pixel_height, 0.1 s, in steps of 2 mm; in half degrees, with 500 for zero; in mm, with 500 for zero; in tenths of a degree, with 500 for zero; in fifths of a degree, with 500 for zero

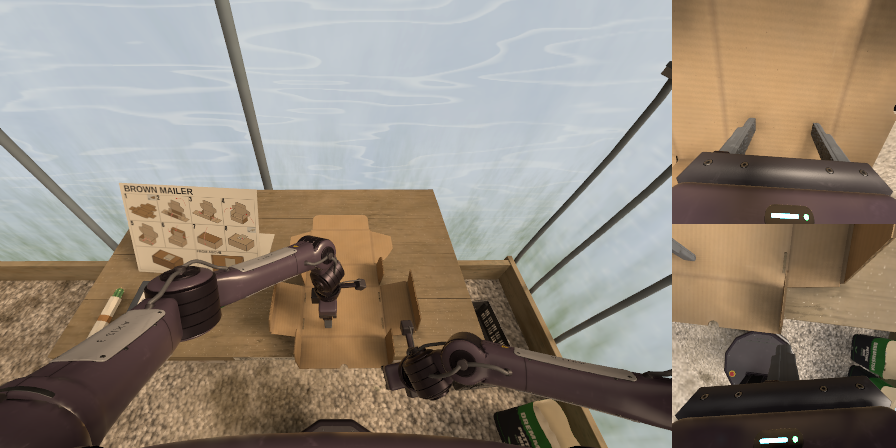R 155 753 166, -5 97 23, 98 0 21, 0. L -23 796 342, -1 100 0, 1 0 -100, 80. Base. Head 0 49. Camera 1625, 0 76 65, 100 0 0

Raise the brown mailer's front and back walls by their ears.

R394371435512521501501 L328311409500500500500 B500500500
